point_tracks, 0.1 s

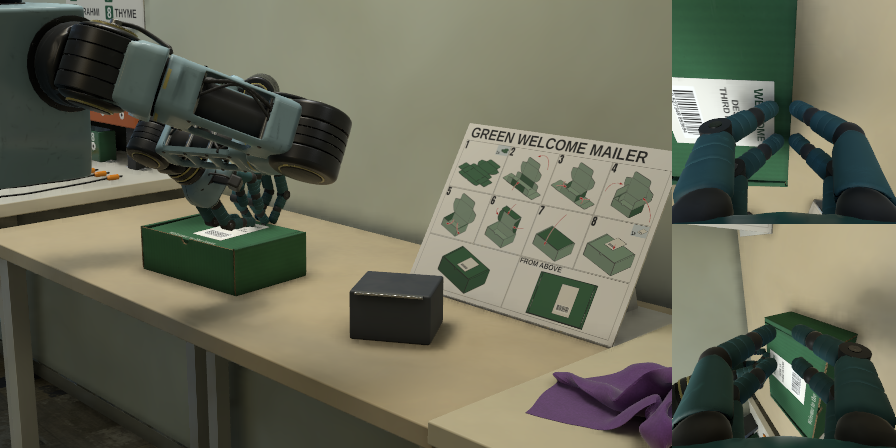R -147 -22 1709, 54 46 70, -41 88 -25, 13, tips 19 -14 131, 19 15 131, -19 15 131, -19 -15 131. L -136 -15 1916, 0 97 23, 68 -17 72, 9, tips 19 12 131, 19 -13 131, -19 -7 130, -19 13 131. Base. Camera 524, -1 -97 -23
0: (197.1, 172.9, 1.624)
1: (248.6, 200.5, 1.713)
2: (239.7, 218.4, 1.704)
3: (0.019, -0.014, 0.131)
4: (0.019, 0.015, 0.131)
5: (-0.019, 0.015, 0.131)
6: (-0.019, -0.015, 0.131)
10: (258.8, 148.9, 1.888)
11: (265.5, 213.2, 1.926)
12: (253.8, 215.8, 1.905)
13: (0.019, 0.012, 0.131)
14: (0.019, -0.013, 0.131)
15: (-0.019, -0.007, 0.130)
16: (-0.019, 0.013, 0.131)
base: (0.000, 0.000, 0.000)

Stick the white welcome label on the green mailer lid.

0: (197.3, 172.9, 1.625)
1: (248.7, 200.6, 1.714)
2: (239.8, 218.6, 1.705)
3: (0.019, -0.015, 0.131)
4: (0.019, 0.014, 0.131)
5: (-0.019, 0.016, 0.131)
10: (258.4, 150.2, 1.889)
11: (265.2, 214.4, 1.928)
12: (253.7, 217.0, 1.907)
14: (0.019, -0.012, 0.131)
15: (-0.019, -0.012, 0.131)
